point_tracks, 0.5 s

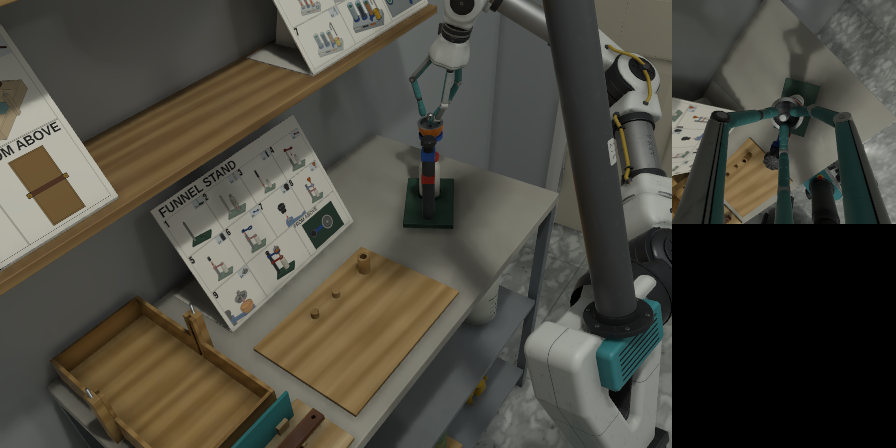R 217 -250 1338, -12 65 75, 89 40 -21, 22, tips 0 -17 199, 15 9 200, -15 9 200. Base. Camera 925, -10 -77 -64
0: (443.3, 69.4, 1.248)
1: (421.4, 110.6, 1.342)
2: (438.2, 117.1, 1.334)
3: (0.000, -0.017, 0.199)
4: (0.015, 0.009, 0.200)
5: (-0.015, 0.009, 0.200)
base: (0.000, 0.000, 0.000)

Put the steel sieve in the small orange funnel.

0: (455.6, 56.3, 1.212)
1: (427.7, 96.2, 1.308)
2: (444.8, 104.5, 1.303)
3: (0.000, -0.018, 0.200)
5: (-0.015, 0.009, 0.199)
